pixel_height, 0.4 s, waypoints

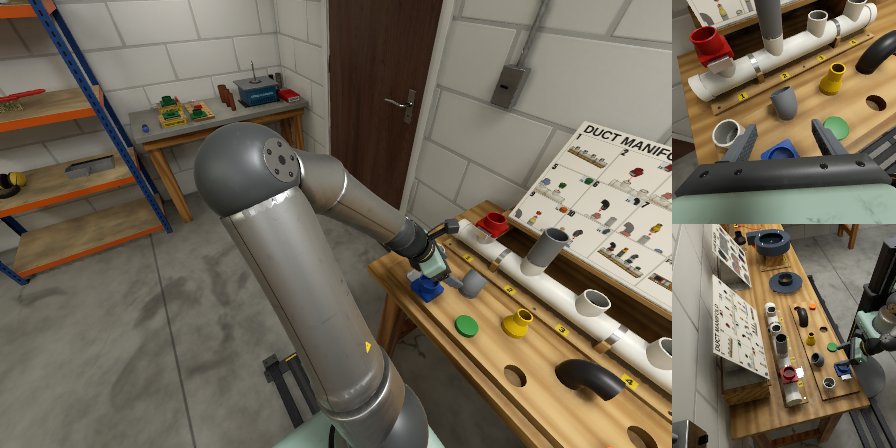R 284 546 419, 72 69 8, 11 0 -99, 78. Base. Camera 646, 0 68 73, 100 0 0

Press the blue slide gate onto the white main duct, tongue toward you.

R429275070500520503500 B500500500
